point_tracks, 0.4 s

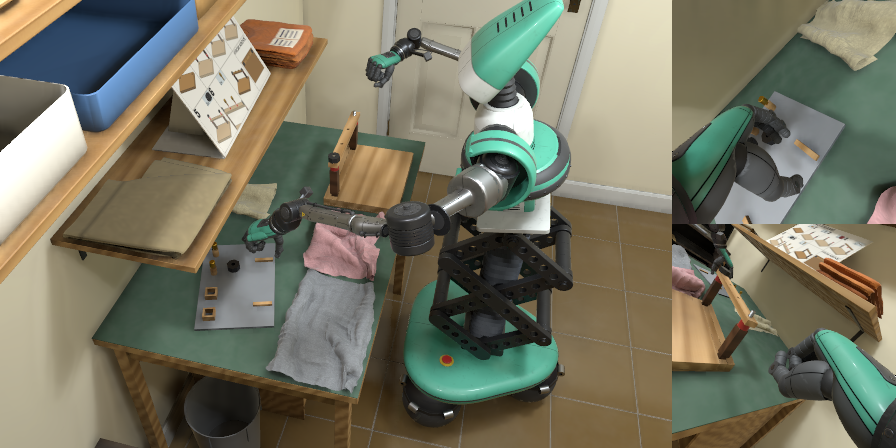R 126 -461 2170, -40 85 34, -68 -2 -74, 0, tips 35 65 102, 20 42 64, 5 40 64, -10 38 59, -22 37 55. L -189 71 1729, -1 73 68, 92 27 -28, 52, tips 15 -13 124, 24 -80 125, 6 -80 126, -10 -40 66, -22 -39 59. Base. Camera 1286, 0 -74 -67
0: (387.5, 54.0, 2.129)
1: (374.1, 87.7, 2.177)
2: (370.4, 86.7, 2.163)
3: (0.035, 0.065, 0.102)
4: (0.020, 0.042, 0.064)
5: (0.005, 0.040, 0.064)
6: (-0.010, 0.038, 0.059)
7: (-0.022, 0.037, 0.055)
10: (261.8, 216.5, 1.647)
11: (276.9, 253.2, 1.719)
12: (253.2, 245.6, 1.739)
13: (0.015, -0.013, 0.124)
14: (0.024, -0.080, 0.125)
15: (0.006, -0.080, 0.126)
16: (-0.010, -0.040, 0.066)
17: (-0.022, -0.039, 0.059)
base: (0.000, 0.000, 0.000)

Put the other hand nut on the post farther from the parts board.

3: (0.035, 0.065, 0.103)
6: (-0.009, 0.037, 0.059)
7: (-0.021, 0.037, 0.055)
10: (240.2, 220.0, 1.639)
11: (256.6, 256.1, 1.712)
12: (231.8, 250.3, 1.727)
15: (0.006, -0.081, 0.126)
16: (-0.010, -0.041, 0.066)
17: (-0.021, -0.039, 0.059)
